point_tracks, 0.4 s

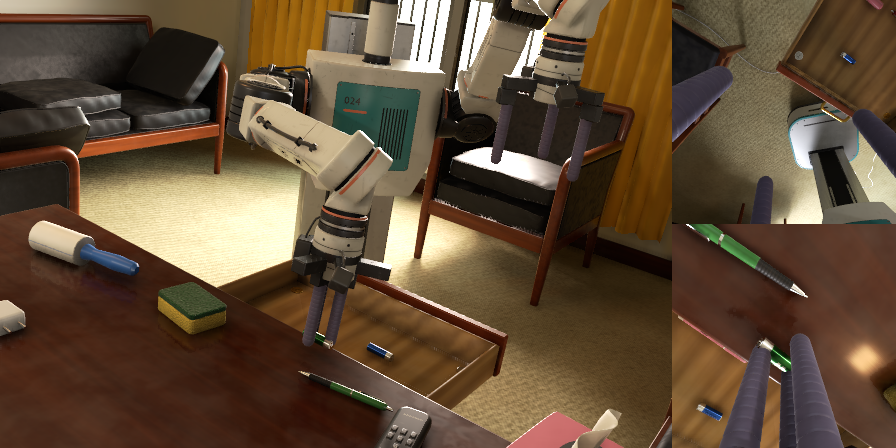R -26 157 1018, -21 95 25, -59 8 -80, 22. L 311 -98 1114, -12 92 36, -99 -7 -15, 116. Camera 1333, 12 -93 -36
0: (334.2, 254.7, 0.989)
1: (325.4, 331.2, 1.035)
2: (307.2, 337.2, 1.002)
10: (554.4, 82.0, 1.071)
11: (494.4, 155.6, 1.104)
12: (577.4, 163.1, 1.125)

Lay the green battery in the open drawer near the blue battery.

0: (335.7, 245.3, 0.984)
1: (325.7, 322.9, 1.028)
2: (309.4, 328.1, 0.998)
10: (554.4, 82.0, 1.071)
11: (494.4, 155.5, 1.104)
12: (577.5, 163.0, 1.125)
